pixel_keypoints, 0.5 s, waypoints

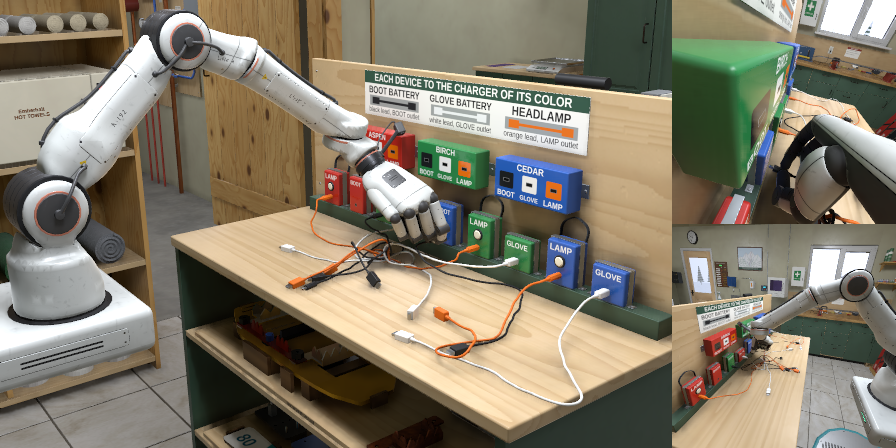R 198 38 1624, 38 82 43, 49 22 -85, 0, tips 24 54 155, 26 79 158, 9 65 87, -15 62 78, -32 60 71. Base. Camera 570, -2 -95 -30

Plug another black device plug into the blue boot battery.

R575451501591521501597525501t504512494i502489494m500499502r500500500l501500500 B500500500
